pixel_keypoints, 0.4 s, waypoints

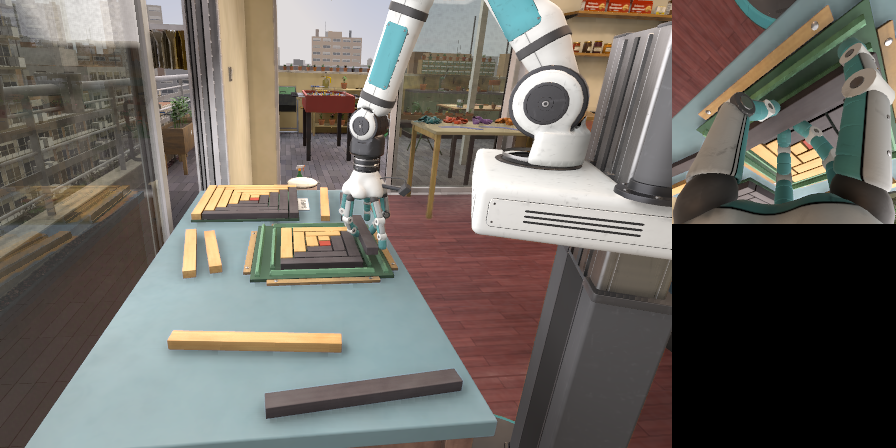R 64 14 990, -3 93 36, -99 1 -13, 25, tips 0 -21 146, 89 -29 145, 11 16 145, -12 16 145, -89 -29 145. Base. Camera 424, 3 -93 -36

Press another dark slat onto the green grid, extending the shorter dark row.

R528445506531515505519515507t500515492m500489495r502489495l499500500 B500500500
